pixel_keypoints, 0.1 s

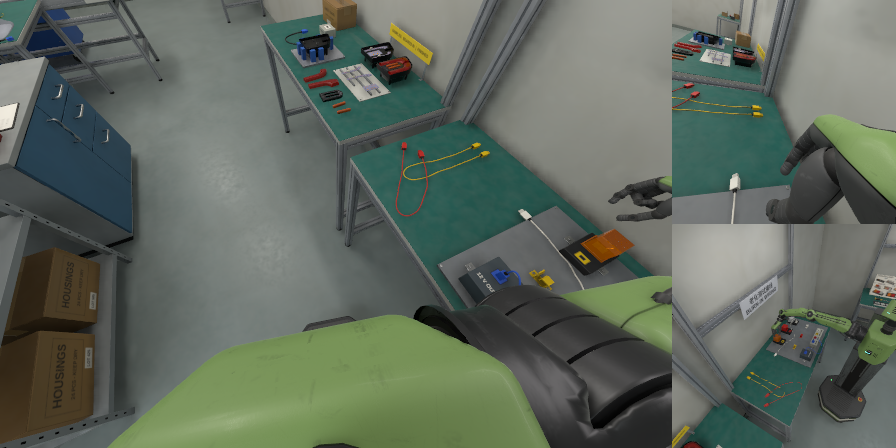R 692 -38 544, -28 37 89, 11 -91 41, 18, tips 15 24 124, 15 71 125, 6 44 74, -10 40 66. Base. Camera 624, 0 -49 -87

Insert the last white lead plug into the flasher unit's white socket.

R851441538773485529769469524t500500500i500500500m500500500r500500500
